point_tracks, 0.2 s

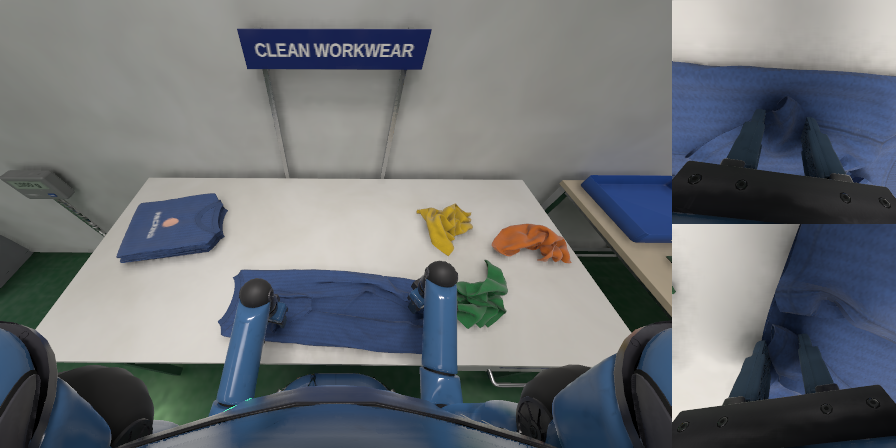R 270 270 783, 0 62 79, -87 39 -31, 33. L -192 307 747, 0 62 79, -98 -16 13, 42. Base. Head 0 52. Camera 1621, 0 -62 -79
0: (427.5, 290.1, 0.689)
1: (422.3, 300.4, 0.791)
2: (410.1, 308.4, 0.775)
10: (265.7, 307.2, 0.653)
11: (265.3, 317.8, 0.751)
12: (283.8, 322.0, 0.743)
base: (0.000, 0.000, 0.000)
head: (-0.001, 0.906)

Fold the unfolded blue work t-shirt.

10: (265.6, 307.0, 0.653)
11: (266.0, 317.8, 0.751)
12: (283.0, 321.7, 0.744)
